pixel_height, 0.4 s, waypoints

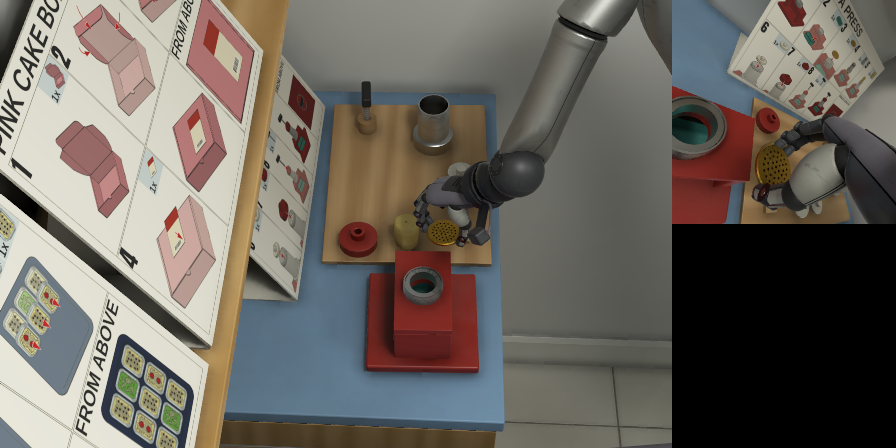R 98 1230 1035, -1 100 1, -80 -1 59, 43, tips 12 10 105, 20 65 106, 5 66 106, -8 35 48. Base. Camera 1352, -3 76 65, 100 4 0

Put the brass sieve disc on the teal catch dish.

R423269133500472500485t500506500i500497500m500497499r500499502 B500501500
